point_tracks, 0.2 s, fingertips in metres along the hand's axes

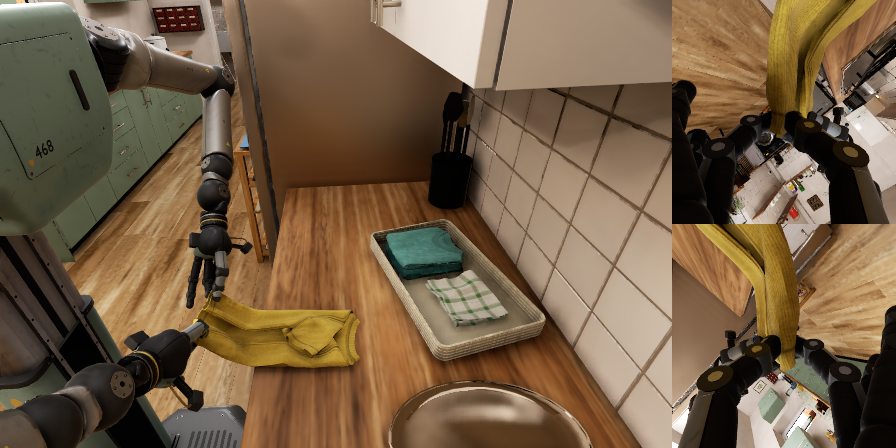R -256 211 667, 14 1 99, -63 78 8, 0, tips 0 -10 146, 23 87 141, 0 8 149, -23 84 143. L -257 148 762, 14 92 -38, 65 -37 -67, 0, tips 0 8 146, 23 -78 145, 0 -10 148, -23 -78 145. Base. Camera 1524, -4 -83 -55
0: (156.4, 360.9, 0.548)
1: (200.3, 332.7, 0.666)
2: (193.9, 340.8, 0.668)
3 thumb: (0.000, -0.010, 0.146)
4 index: (0.023, 0.087, 0.141)
5 middle: (0.000, 0.008, 0.149)
6 ring: (-0.023, 0.084, 0.143)
10: (213.3, 240.1, 0.807)
11: (215.7, 291.8, 0.755)
12: (211.7, 294.1, 0.769)
13 thumb: (0.000, 0.008, 0.146)
14 index: (0.023, -0.078, 0.145)
15 middle: (0.000, -0.010, 0.148)
16 ring: (-0.023, -0.078, 0.145)
base: (0.000, 0.000, 0.000)

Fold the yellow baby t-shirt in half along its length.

0: (164.9, 355.9, 0.543)
1: (206.6, 329.2, 0.662)
2: (199.4, 336.8, 0.663)
3 thumb: (0.000, 0.003, 0.140)
5 middle: (0.000, -0.011, 0.140)
6 ring: (-0.023, 0.089, 0.140)
10: (218.5, 236.1, 0.801)
11: (220.9, 288.2, 0.751)
12: (216.1, 290.4, 0.764)
13 thumb: (0.000, -0.004, 0.140)
15 middle: (0.000, 0.008, 0.140)
